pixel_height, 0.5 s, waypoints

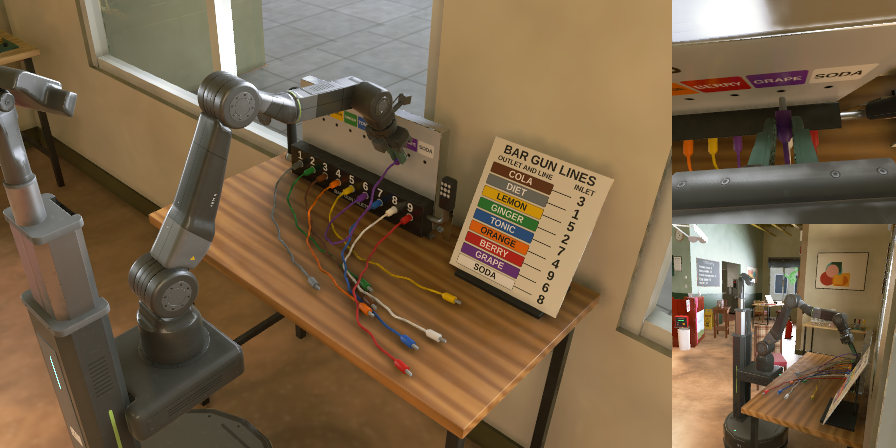R 161 849 1580, 35 87 36, 72 0 -70, 16. Base. Camera 1061, 0 56 83, 100 0 0

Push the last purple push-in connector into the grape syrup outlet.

R403153212500500500484 B500500500
